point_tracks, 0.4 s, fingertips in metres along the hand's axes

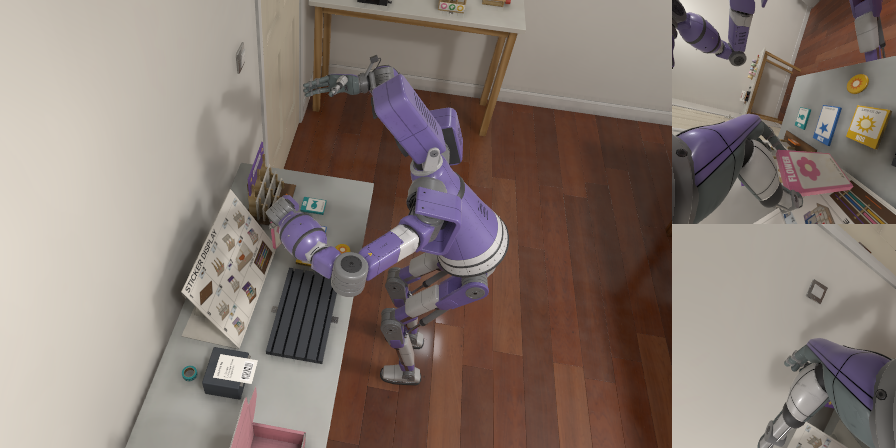R -54 -426 1878, -70 47 -53, -70 -33 63, 96, tips 15 -12 123, 21 106 124, 4 106 125, -13 107 122. L -186 -18 1938, -48 35 80, -53 62 -58, 44, tips 15 -8 125, 15 -88 125, 6 -45 63, -10 -43 56. Base. Camera 1675, 5 -65 -76
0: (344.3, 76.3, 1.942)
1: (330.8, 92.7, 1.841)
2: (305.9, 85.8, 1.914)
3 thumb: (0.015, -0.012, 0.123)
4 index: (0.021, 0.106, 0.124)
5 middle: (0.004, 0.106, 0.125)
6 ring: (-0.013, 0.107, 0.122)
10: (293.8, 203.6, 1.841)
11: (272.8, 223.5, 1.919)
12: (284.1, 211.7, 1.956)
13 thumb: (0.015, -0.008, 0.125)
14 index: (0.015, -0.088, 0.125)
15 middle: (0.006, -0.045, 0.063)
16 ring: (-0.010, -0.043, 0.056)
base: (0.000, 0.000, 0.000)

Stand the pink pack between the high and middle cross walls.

0: (344.3, 76.2, 1.942)
1: (330.9, 92.7, 1.842)
2: (306.0, 85.7, 1.915)
10: (291.3, 177.5, 1.901)
11: (270.1, 197.7, 1.974)
12: (276.4, 188.3, 2.005)
13 thumb: (0.015, -0.020, 0.124)
14 index: (0.016, -0.075, 0.125)
16 ring: (-0.010, -0.043, 0.057)
